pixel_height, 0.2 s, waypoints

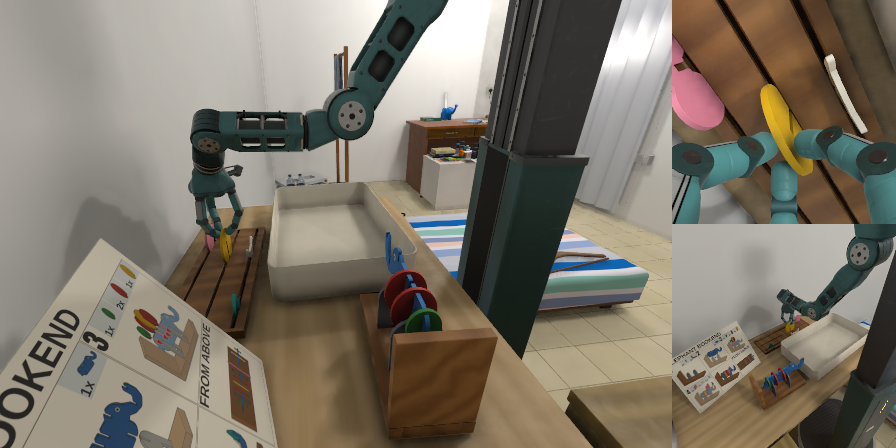R -281 310 648, 0 100 0, 60 0 -80, 13, tips 0 -14 152, 15 8 152, -13 7 153. Base. Camera 404, -1 42 91, 100 2 0

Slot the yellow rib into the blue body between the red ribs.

R220228094500500500492t500504500i496498500m504497500 B500500500
